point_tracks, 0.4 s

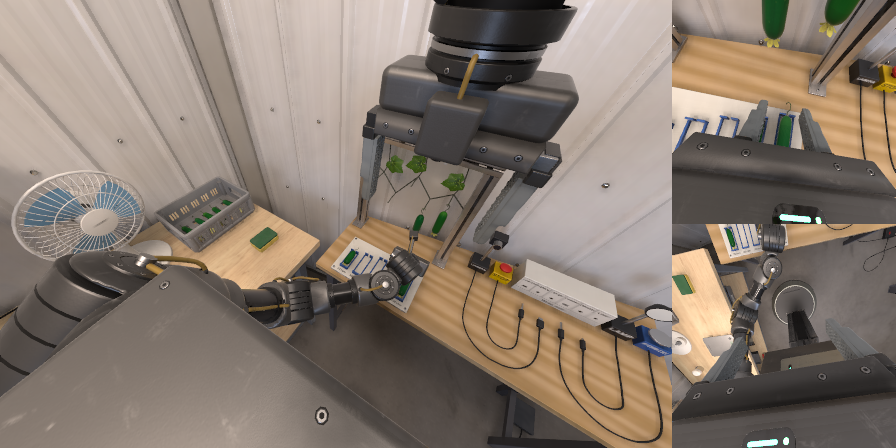R 90 -19 235, 0 67 74, 85 39 -35, 110. L 269 116 788, 42 0 91, 82 42 -38, 45. Base. Camera 782, 0 -68 -74
0: (473.7, 69.9, 0.146)
1: (365.3, 184.8, 0.257)
2: (489.1, 229.7, 0.212)
10: (407.2, 261.2, 0.679)
11: (420.5, 260.5, 0.775)
12: (402.9, 251.7, 0.800)
base: (0.000, 0.000, 0.000)

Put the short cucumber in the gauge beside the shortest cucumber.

0: (473.5, 69.8, 0.146)
1: (365.3, 184.7, 0.258)
2: (489.1, 229.6, 0.212)
10: (400.7, 256.5, 0.676)
11: (419.3, 247.6, 0.762)
12: (401.5, 239.1, 0.787)
